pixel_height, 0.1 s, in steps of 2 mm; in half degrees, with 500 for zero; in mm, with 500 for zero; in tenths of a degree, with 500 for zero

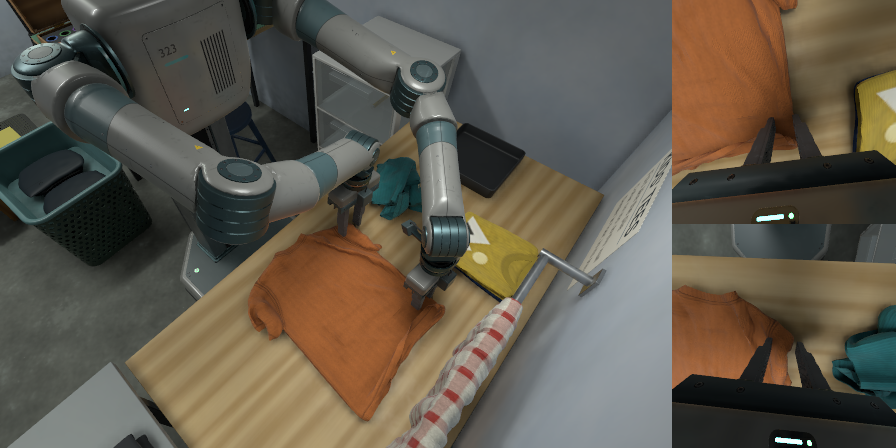R 34 795 553, -5 100 -5, 73 7 68, 44. L 203 810 353, 3 100 -2, 72 0 69, 33. Base. Camera 1608, 0 82 57, 100 0 0

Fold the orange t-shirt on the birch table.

R349225405 L421298397 B500500500
